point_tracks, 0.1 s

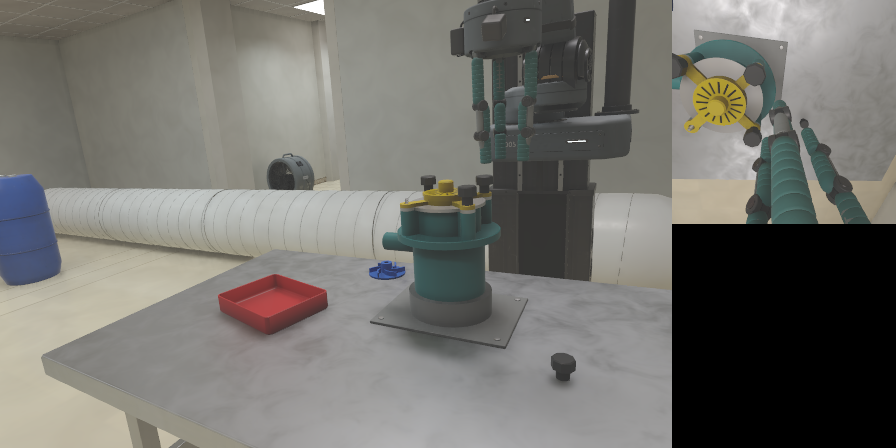R 245 -106 648, 9 97 22, 95 -15 26, 42. Camera 1104, -9 -97 -23
0: (501.1, 64.5, 0.621)
1: (483.7, 152.9, 0.640)
2: (520.0, 148.2, 0.656)

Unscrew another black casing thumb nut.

0: (486.8, 67.6, 0.666)
1: (468.3, 149.8, 0.695)
2: (507.9, 145.9, 0.694)
